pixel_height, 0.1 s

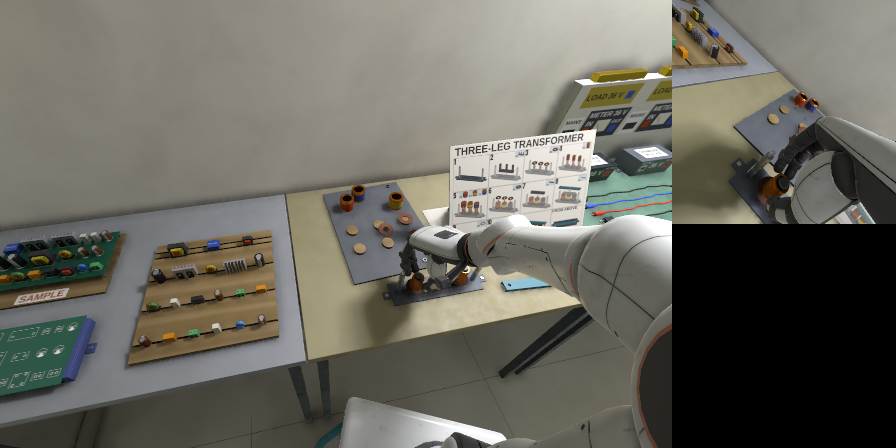R 207 643 422, 0 100 -1, -44 0 90, 35, tips 22 39 177, 34 94 178, 9 95 178, -14 58 90, -30 56 82. Base. Camera 711, 0 73 68, 100 0 0

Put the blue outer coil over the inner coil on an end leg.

R418275071500500500501t500498500i500502500m500503500r500500502l500500502
